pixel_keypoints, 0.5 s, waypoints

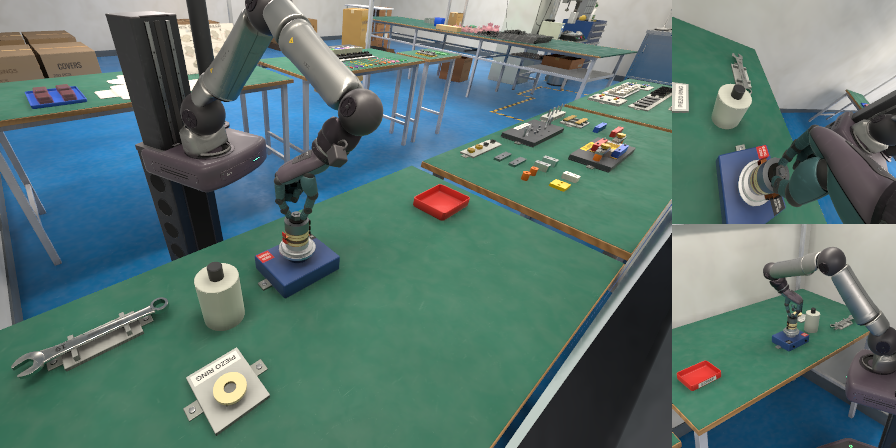R -82 -22 696, -4 82 58, -99 -9 6, 6, tips 16 31 124, 15 61 126, 6 44 73, -10 40 65, -21 40 59. Base. Camera 542, 4 -81 -58

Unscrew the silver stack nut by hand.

R456400498461478511457486486t501516495i503483494m500500494r500500495l501501496 B500500500
